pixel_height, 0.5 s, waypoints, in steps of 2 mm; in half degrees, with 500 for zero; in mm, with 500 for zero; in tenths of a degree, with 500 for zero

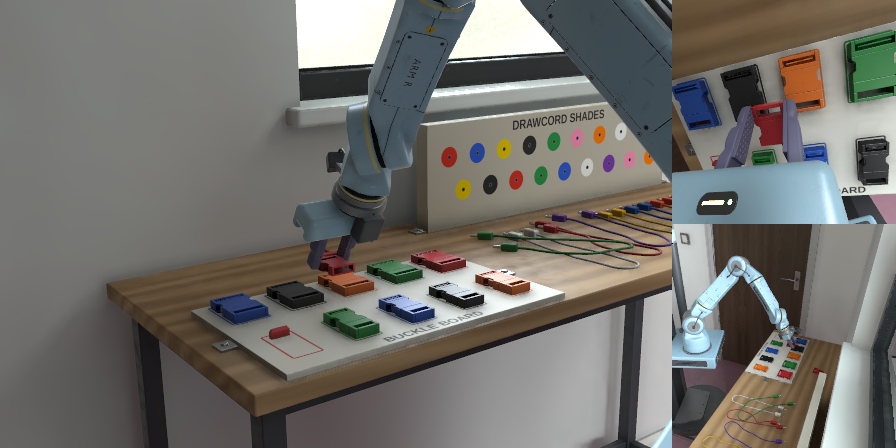R -4 295 1033, -27 86 42, 84 0 54, 33. Base. Camera 1160, -1 24 97, 100 3 0

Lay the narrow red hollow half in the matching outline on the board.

R302287428500501499490 B500500500
